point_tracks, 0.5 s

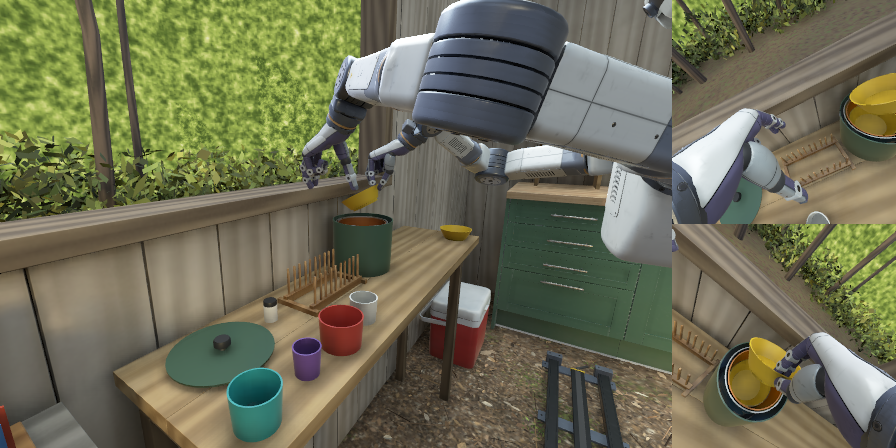R 119 -110 911, -12 94 31, -86 -25 44, 0, tips 15 40 124, 24 52 126, 7 55 125, -10 43 55, -22 42 50. L -9 -90 702, 15 89 43, 82 13 -55, 96, tips 15 9 124, 23 -102 125, 6 -102 125, -10 -40 66, -21 -39 60. Base. Camera 362, 0 -97 -24
0: (383.6, 141.8, 0.875)
1: (379.7, 185.3, 0.907)
2: (373.4, 183.9, 0.916)
3: (0.015, 0.040, 0.124)
4: (0.024, 0.052, 0.126)
5: (0.007, 0.055, 0.125)
6: (-0.010, 0.043, 0.055)
7: (-0.022, 0.042, 0.050)
10: (322.1, 126.7, 0.651)
11: (353.6, 183.7, 0.670)
12: (310.7, 180.7, 0.735)
13: (0.015, 0.009, 0.124)
14: (0.023, -0.102, 0.125)
15: (0.006, -0.102, 0.125)
16: (-0.010, -0.040, 0.066)
17: (-0.021, -0.039, 0.060)
base: (0.000, 0.000, 0.000)

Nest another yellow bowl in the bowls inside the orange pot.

0: (377.8, 162.9, 0.904)
1: (378.8, 204.7, 0.929)
2: (372.5, 204.0, 0.938)
3: (0.020, 0.057, 0.117)
4: (0.021, 0.041, 0.121)
5: (0.005, 0.043, 0.118)
6: (-0.010, 0.044, 0.055)
7: (-0.021, 0.041, 0.051)
10: (322.1, 126.7, 0.651)
11: (353.5, 183.6, 0.670)
12: (310.8, 180.6, 0.734)
14: (0.023, -0.103, 0.126)
17: (-0.021, -0.039, 0.059)
